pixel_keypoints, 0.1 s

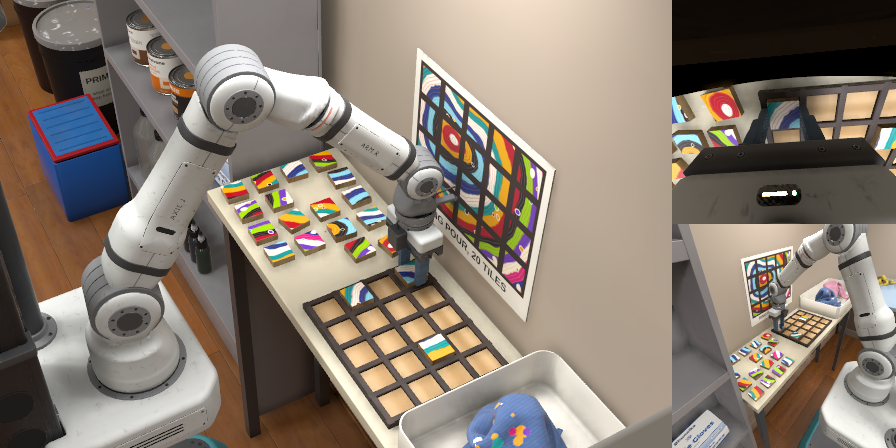R 135 81 1730, 1 73 68, 48 59 -65, 43. Camera 2057, 0 -74 -68

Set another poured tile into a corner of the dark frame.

R577492500563547503586587498
